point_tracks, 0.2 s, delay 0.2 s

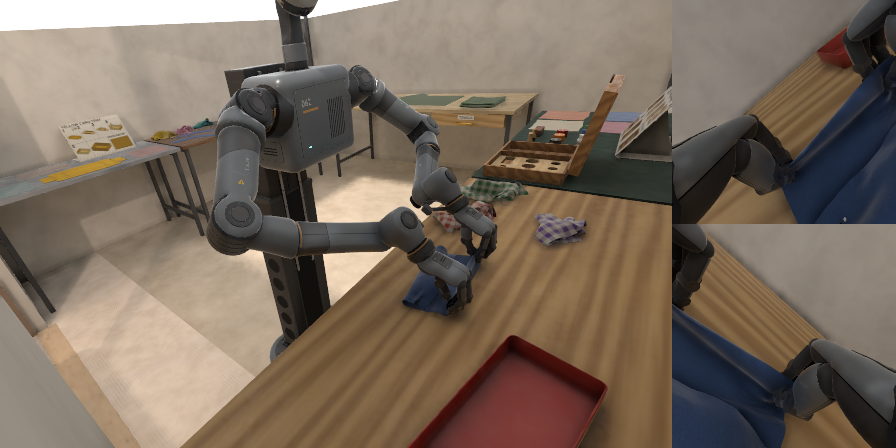R 274 177 771, 20 89 42, 82 8 -57, 0, tips 17 37 123, 24 51 125, 6 50 124, -13 48 121. L 384 87 903, 19 90 39, -71 -15 69, 0, tips 16 -36 124, 24 -50 125, 6 -49 124, -13 -47 121. Base. Camera 1379, -11 -88 -47
0: (450.6, 255.8, 0.721)
1: (449.3, 298.9, 0.777)
2: (458.2, 300.7, 0.766)
3: (0.017, 0.037, 0.123)
4: (0.024, 0.051, 0.125)
5: (0.006, 0.050, 0.124)
6: (-0.013, 0.048, 0.121)
10: (476.2, 214.6, 0.857)
11: (473.6, 254.3, 0.910)
12: (481.0, 255.9, 0.897)
13: (0.016, -0.036, 0.124)
14: (0.024, -0.050, 0.125)
15: (0.006, -0.049, 0.124)
16: (-0.013, -0.047, 0.121)
base: (0.000, 0.000, 0.000)

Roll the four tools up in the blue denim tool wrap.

0: (439.6, 247.7, 0.726)
1: (443.3, 292.1, 0.776)
2: (452.0, 293.1, 0.764)
3: (0.020, 0.062, 0.113)
4: (0.023, 0.035, 0.118)
5: (0.006, 0.044, 0.121)
10: (470.0, 207.8, 0.862)
11: (471.0, 248.6, 0.909)
12: (478.3, 249.6, 0.895)
13: (0.020, -0.064, 0.111)
14: (0.023, -0.033, 0.117)
15: (0.006, -0.042, 0.121)
16: (-0.013, -0.048, 0.121)
